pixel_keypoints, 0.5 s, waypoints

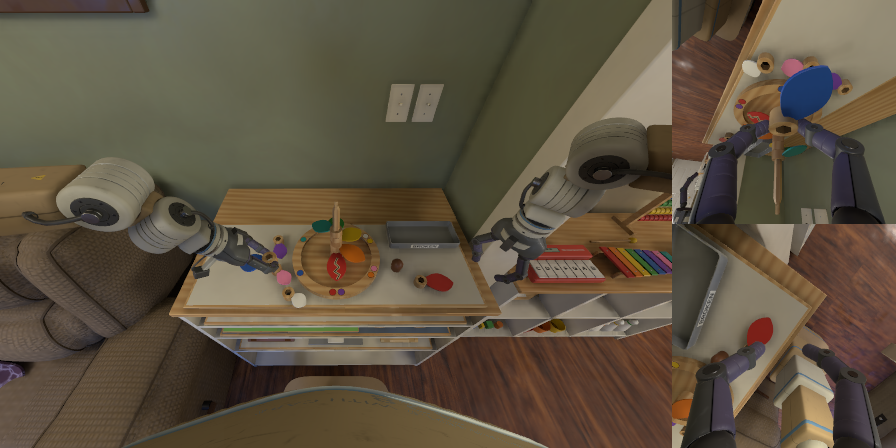R 364 102 535, 0 65 76, 52 65 -56, 43, tips 0 -30 146, 0 29 147. L -160 80 535, 39 33 86, -63 -58 51, 25, tips 0 21 145, 0 -21 146. Base. Head 0 49. Camera 633, 0 -66 -75

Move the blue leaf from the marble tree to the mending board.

R681516499638546503663579495t500500500i500500500 L399581687431585639435599655t500484494i500523491 E500500
